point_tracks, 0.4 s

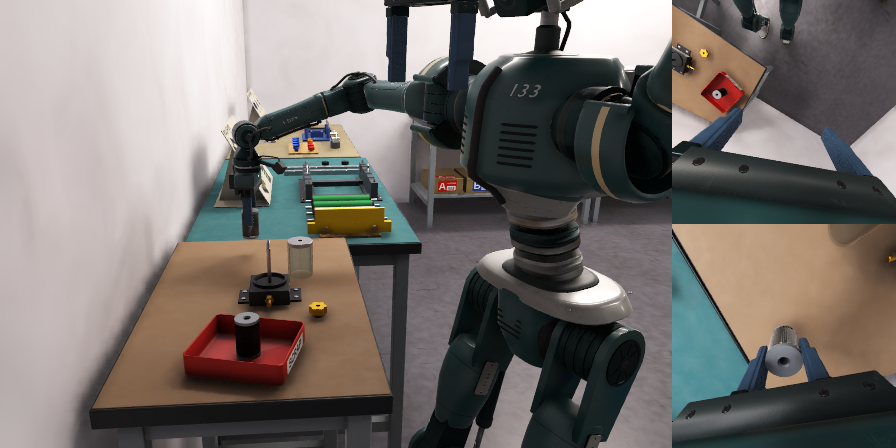R -215 -17 1433, 0 95 32, -4 32 -95, 41. L 99 -166 635, 0 95 31, 43 28 -86, 110. Base. Camera 527, 0 -95 -31
0: (246.8, 169.6, 1.394)
1: (251.5, 212.7, 1.462)
2: (247.0, 220.3, 1.404)
10: (429.5, -44.8, 0.597)
11: (459.8, 77.3, 0.579)
12: (393.9, 70.6, 0.691)
base: (0.000, 0.000, 0.000)

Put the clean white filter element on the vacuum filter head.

0: (246.4, 134.6, 1.340)
1: (251.0, 181.5, 1.403)
2: (247.2, 187.1, 1.352)
10: (429.6, -44.8, 0.597)
11: (460.0, 77.3, 0.579)
12: (394.0, 70.6, 0.691)
